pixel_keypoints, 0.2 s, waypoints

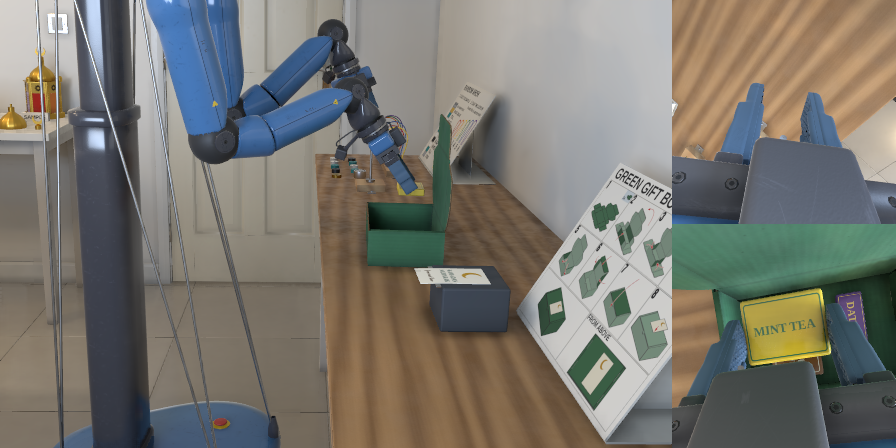R 155 -89 1702, 56 80 21, -2 27 -96, 69. L 81 -259 1974, 40 89 22, -82 45 -34, 34. Base. Camera 1304, 2 -96 -27

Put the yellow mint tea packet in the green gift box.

R540369499569431497572444501 L513276499523350499540337499 B500499500
